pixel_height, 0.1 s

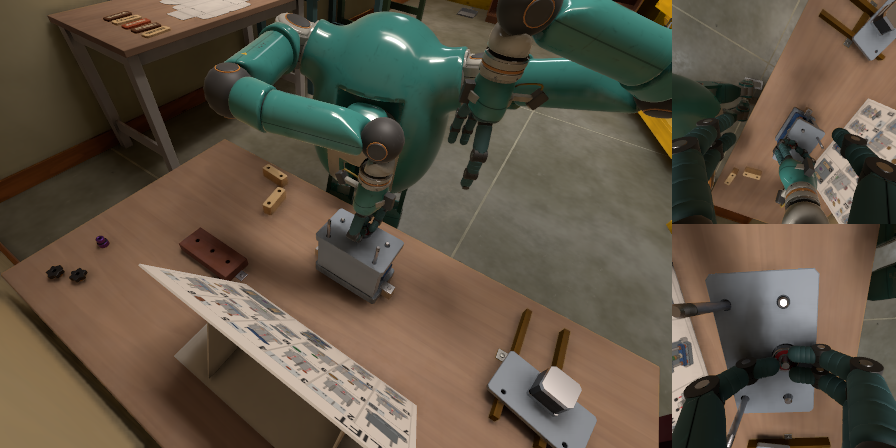R 92 545 453, 0 100 0, 57 0 82, 8, tips 0 -13 129, 12 12 130, -12 12 130. L 245 349 472, 0 100 0, -14 0 -99, 107, tips 0 63 145, 12 -62 146, -12 -62 146. Base. Camera 682, 4 75 66, 100 -6 0

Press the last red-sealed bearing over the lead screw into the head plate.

R363234126500500500501t500500500i500500501m500500500 L462156332500500500501t500501500i500500500m500500500 B500500500
